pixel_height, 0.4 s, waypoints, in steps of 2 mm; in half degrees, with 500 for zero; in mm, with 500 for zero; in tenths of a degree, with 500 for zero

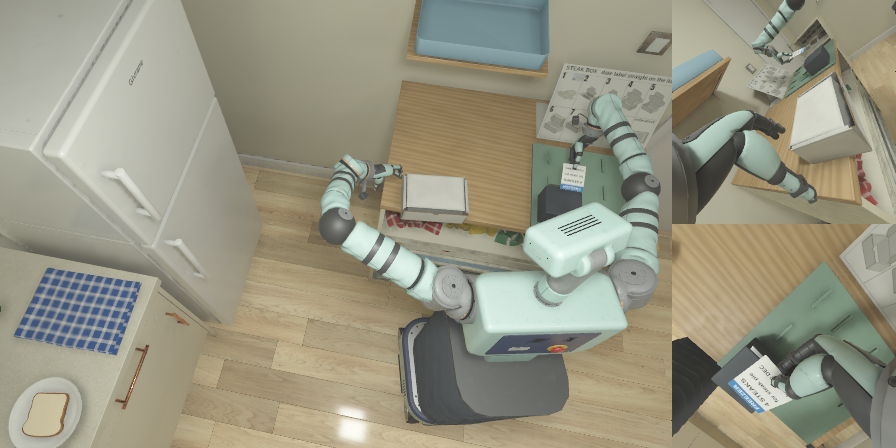R 776 1209 797, -19 46 -87, 10 89 45, 0, tips 13 35 103, 18 42 104, 3 41 105. L 159 1224 753, 24 97 10, -88 26 -40, 80, tips 13 7 104, 18 -85 105, 3 -86 105. Base. Camera 2250, -1 90 44, 100 1 0

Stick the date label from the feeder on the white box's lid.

R575163527501500500500t505530481i498479488m502487492 L387181513500501500499t500499500i500500500m500500500 B500500500
